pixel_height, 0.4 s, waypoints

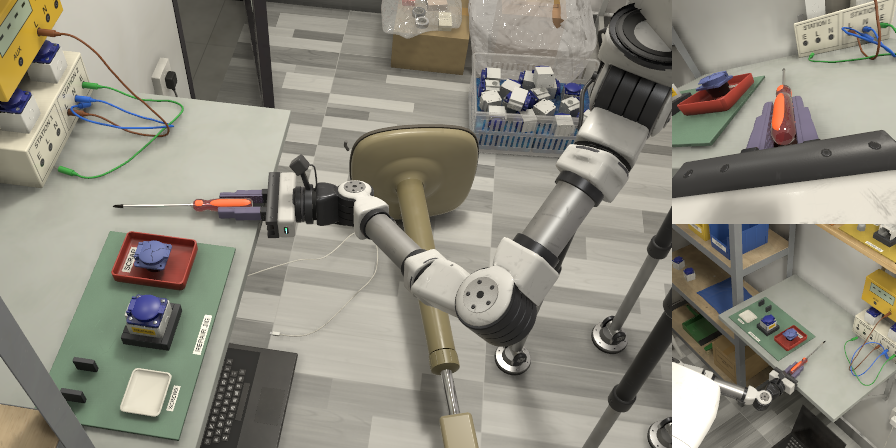R -188 1052 854, -100 2 0, 0 0 100, 22. Base. Camera 1066, 0 79 61, 100 0 0

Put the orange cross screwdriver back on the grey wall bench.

R226208007500500500478 B500500500
